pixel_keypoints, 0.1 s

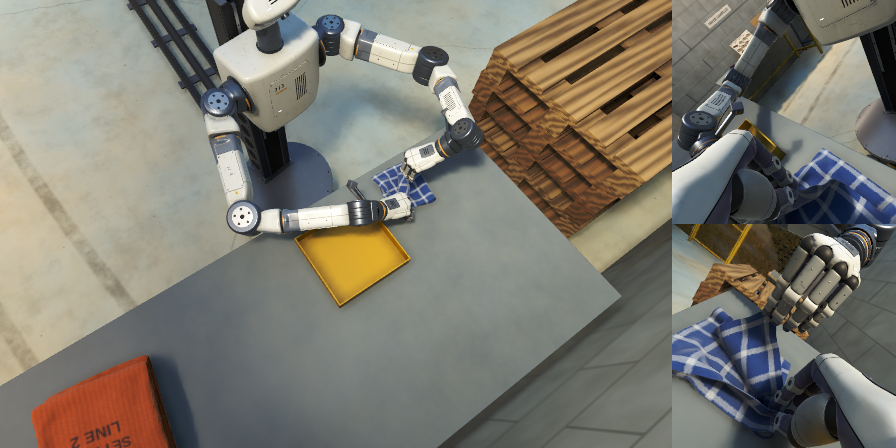R 206 -46 1312, 30 25 92, 85 -50 -14, 0, tips 15 40 124, 23 52 126, 4 44 124, -12 47 122, -28 49 109. L 227 -168 1283, -16 42 89, 97 -11 22, 0, tips 15 -41 125, 21 -48 125, 4 -47 126, -13 -47 122, -27 -49 109. Base. Camera 2006, 2 -40 -91

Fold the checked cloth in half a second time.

R557460500t502517493i497488495m500499499r500501500l500500500 L578384503569417503563417504t502481493i499509497m501505498r500500500l500500500
